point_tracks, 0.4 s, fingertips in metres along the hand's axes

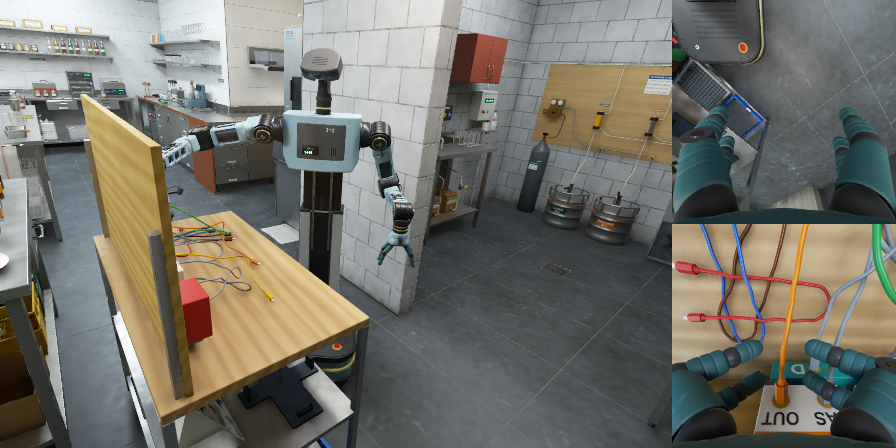R -658 -5 1386, -2 91 42, 61 34 -71, 36, tips 19 -26 111, 19 26 110, -19 26 111, -19 -26 111. L 246 151 1491, -5 92 39, 100 7 -3, 112, tips 19 66 131, 19 -66 131, -19 -66 131, -19 66 131. Base. Camera 1540, 5 -92 -39
0: (156.6, 192.1, 1.336)
1: (160.3, 219.3, 1.406)
2: (164.4, 224.3, 1.366)
3 thumb: (0.019, -0.026, 0.111)
4 index: (0.019, 0.026, 0.110)
5 middle: (-0.019, 0.026, 0.111)
6 ring: (-0.019, -0.026, 0.111)
10: (398.4, 233.4, 1.444)
11: (411.1, 261.1, 1.489)
12: (378.9, 258.8, 1.493)
13 thumb: (0.019, 0.066, 0.131)
14 index: (0.019, -0.066, 0.131)
15 middle: (-0.019, -0.066, 0.131)
16 ring: (-0.019, 0.066, 0.131)
base: (0.000, 0.000, 0.000)

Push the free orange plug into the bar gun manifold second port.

0: (174.4, 183.5, 1.369)
1: (176.2, 210.8, 1.437)
2: (180.7, 215.4, 1.397)
3 thumb: (0.019, -0.027, 0.111)
4 index: (0.019, 0.027, 0.110)
5 middle: (-0.019, 0.027, 0.110)
6 ring: (-0.019, -0.027, 0.111)
10: (398.5, 233.3, 1.445)
11: (411.1, 261.0, 1.489)
12: (378.9, 258.7, 1.493)
